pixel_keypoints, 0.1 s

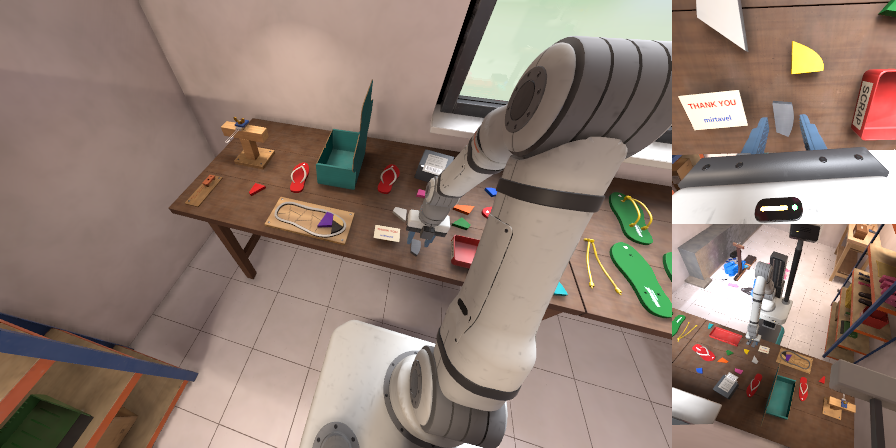R 265 56 767, 0 60 80, 98 18 -13, 44. Base. Camera 685, 0 -60 -80

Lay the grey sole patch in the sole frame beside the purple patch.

R590494516570525514588530515 B500500500
